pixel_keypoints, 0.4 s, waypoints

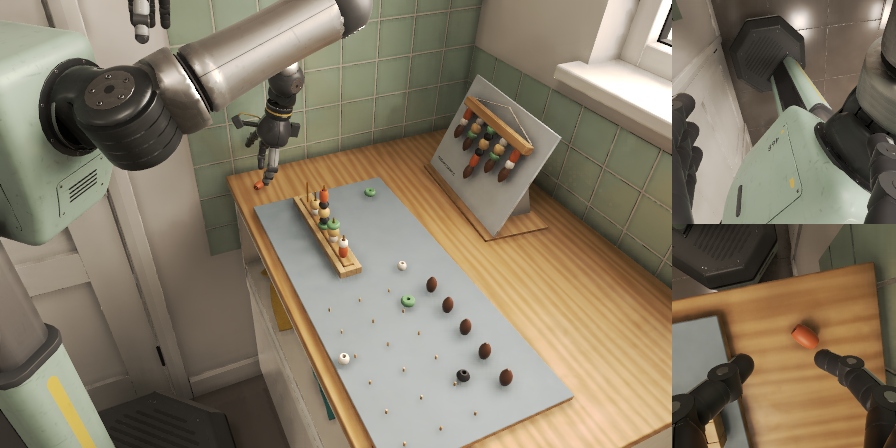R -171 -127 1216, -28 78 56, -29 -62 73, 47, tips 0 -33 145, 23 102 129, 0 31 146, -23 103 129. L -284 -300 764, -11 88 46, 23 47 -85, 126, tips 0 76 145, 23 -74 147, 0 -74 147, -23 -74 147. Camera 728, 1 -78 -63

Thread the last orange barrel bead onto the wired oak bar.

R436363506418433513425409514t500500500i500500500m500500500r500500500 L306103499
